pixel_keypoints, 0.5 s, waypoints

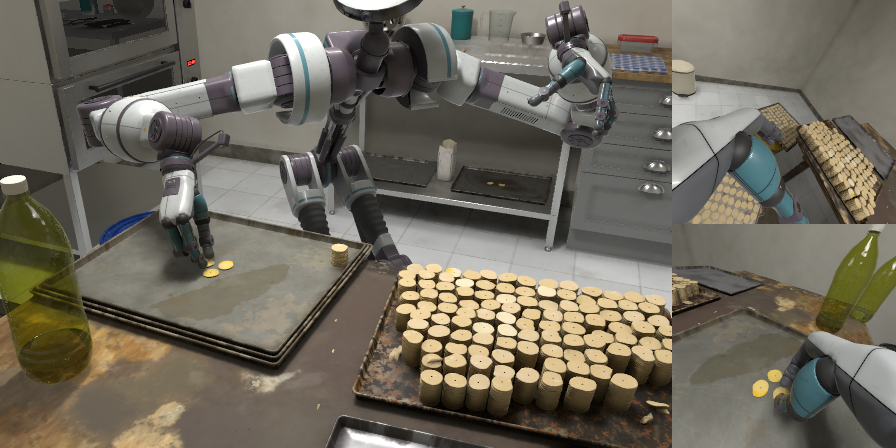R -259 61 1217, 32 88 36, -23 44 -87, 4, tips 21 41 153, 24 76 155, 9 55 90. L 484 -233 1303, -59 77 -24, -78 -47 41, 119, tips 21 13 152, 30 -130 154, 6 -130 154. Camera 633, 0 -89 -45

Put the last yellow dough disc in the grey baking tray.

R343454496370531498364542494t500497500i500503500m500500503 L756272500
